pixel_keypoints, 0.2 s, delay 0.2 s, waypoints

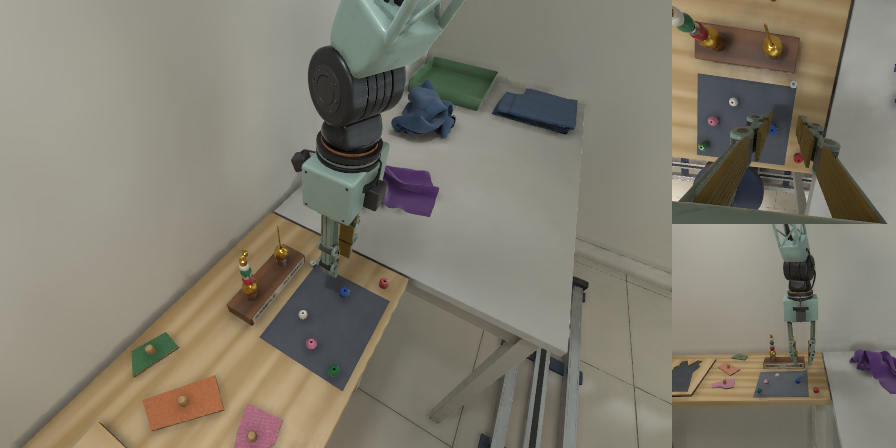R 3 62 615, -6 67 74, 50 -62 60, 43. Camera 585, 5 -68 -73

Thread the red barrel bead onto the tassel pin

R550499527533576522547544521
